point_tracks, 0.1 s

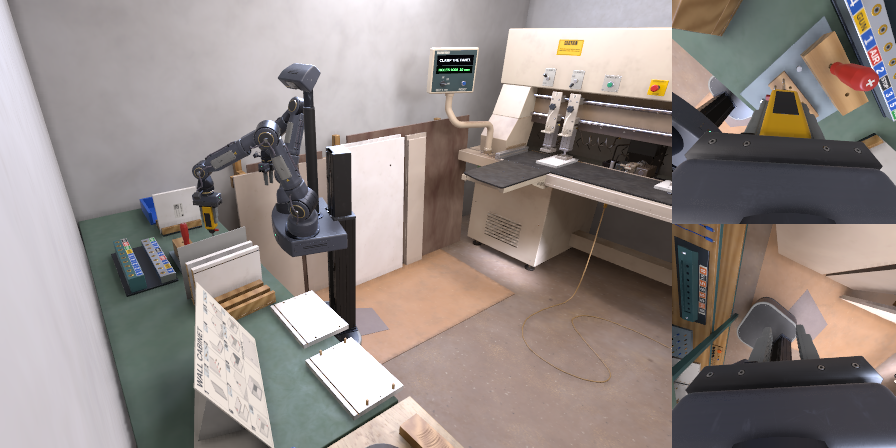R -385 -240 2340, 0 90 43, 48 -38 79, 34. L -540 -18 1753, 1 90 43, -98 -7 17, 42. Base. Camera 946, -1 -90 -43
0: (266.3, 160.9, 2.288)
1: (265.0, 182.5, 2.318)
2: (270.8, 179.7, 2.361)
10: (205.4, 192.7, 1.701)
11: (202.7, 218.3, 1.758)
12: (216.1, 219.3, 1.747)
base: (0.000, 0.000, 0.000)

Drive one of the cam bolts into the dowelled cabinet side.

0: (266.4, 160.9, 2.288)
1: (265.1, 182.5, 2.319)
2: (270.9, 179.7, 2.361)
10: (205.6, 193.6, 1.703)
11: (203.9, 219.3, 1.759)
12: (215.2, 220.1, 1.750)
